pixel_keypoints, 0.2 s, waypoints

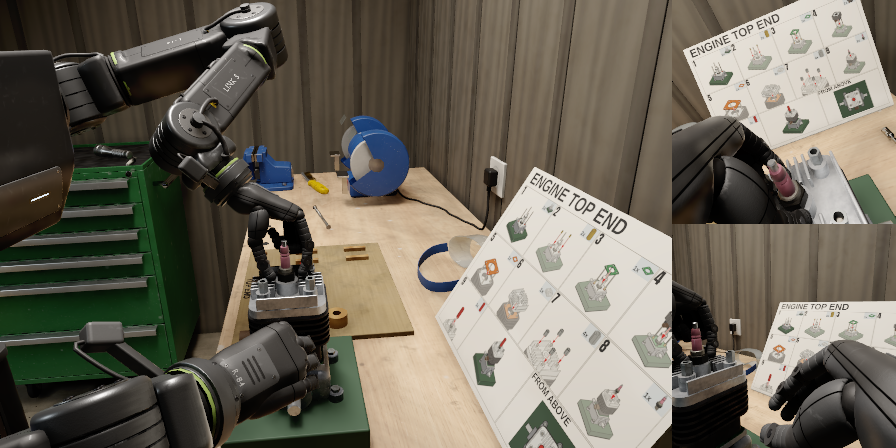R -63 130 476, -2 31 95, 85 -49 18, 11, tips 13 27 105, 18 51 105, 3 51 105, -10 52 102, -23 53 92. L -62 57 603, 14 99 3, -96 15 -22, 15, tips 13 -20 104, 12 -59 105, 6 -37 62, -8 -34 55, -18 -32 50. Base. Camera 462, -4 -94 -35

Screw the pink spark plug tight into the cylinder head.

R418685500421710500448685500i500501500m500500500r500500500l500500500 L436424500438570502461565498t500497500i500505500m500500500r500500500l500500500 B500500500
